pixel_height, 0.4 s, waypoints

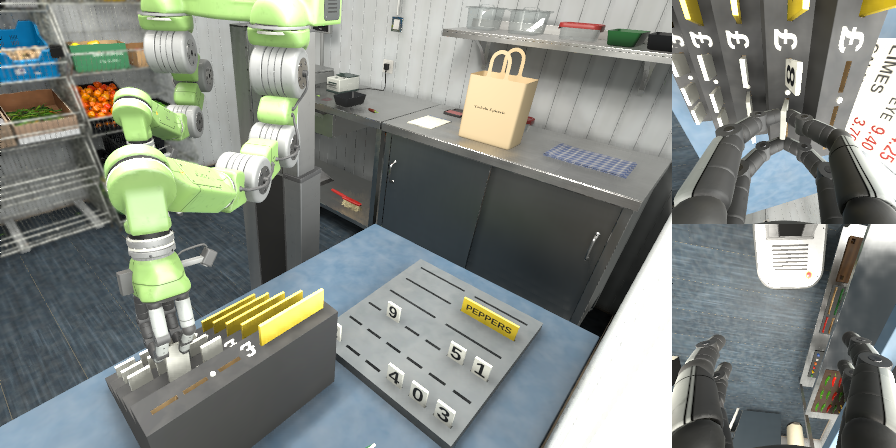R -457 515 912, 0 100 0, 83 0 -56, 126, tips 18 -74 147, 18 74 147, -18 74 147, -18 -74 147. L -232 473 408, 7 96 -27, 67 -25 -70, 0, tips 18 7 146, 18 -9 146, -18 -5 145, -18 5 145. Base. Camera 678, 2 52 85, 100 -4 0

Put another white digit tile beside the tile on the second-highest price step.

R154205162 L171363191530498510500t500483491i500525486m500523487r500477487 B500500501
